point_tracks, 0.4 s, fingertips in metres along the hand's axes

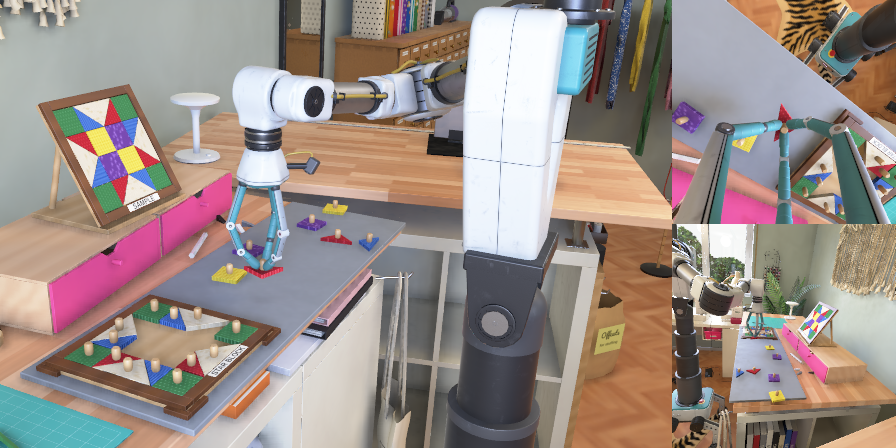R -125 66 1204, -4 93 36, -31 33 -89, 7, tips 0 -10 198, 9 5 198, -8 5 198. Base. Camera 572, 4 -93 -36
0: (262.1, 194.8, 1.161)
1: (265.1, 258.4, 1.216)
2: (258.9, 264.3, 1.192)
3 thumb: (0.000, -0.010, 0.198)
4 index: (0.009, 0.005, 0.198)
5 middle: (-0.008, 0.005, 0.198)
base: (0.000, 0.000, 0.000)

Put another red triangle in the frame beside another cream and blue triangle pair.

0: (218.1, 216.6, 1.062)
1: (221.3, 284.8, 1.117)
2: (218.1, 291.9, 1.093)
3 thumb: (0.000, 0.004, 0.193)
4 index: (-0.009, -0.007, 0.189)
5 middle: (0.010, -0.007, 0.189)
